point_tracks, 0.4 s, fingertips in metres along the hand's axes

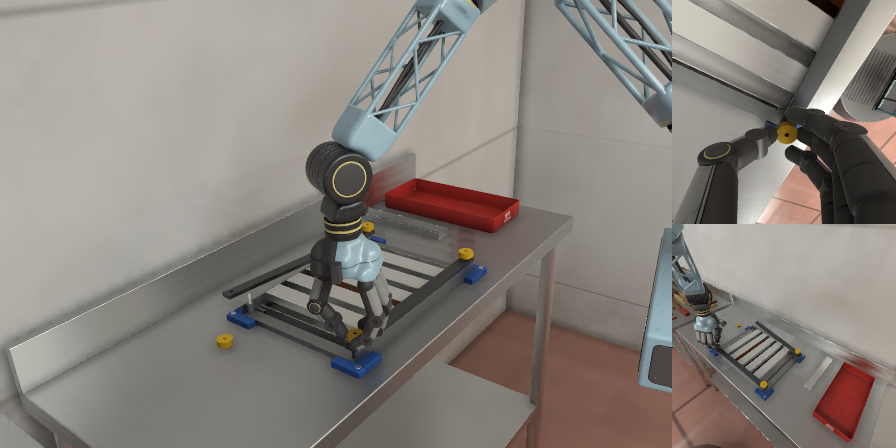R 27 176 1092, 8 92 39, 96 3 -28, 23, tips 0 -20 175, 30 11 175, 0 26 179, -30 13 176. Camera 665, -5 -92 -40
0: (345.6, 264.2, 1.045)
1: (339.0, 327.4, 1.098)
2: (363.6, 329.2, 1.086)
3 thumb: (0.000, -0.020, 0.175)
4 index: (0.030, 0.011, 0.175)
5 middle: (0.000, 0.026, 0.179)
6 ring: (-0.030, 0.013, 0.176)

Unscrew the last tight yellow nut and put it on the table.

0: (345.3, 265.7, 1.041)
1: (343.1, 330.7, 1.087)
2: (359.1, 327.6, 1.092)
3 thumb: (0.000, -0.010, 0.171)
5 middle: (0.000, 0.011, 0.175)
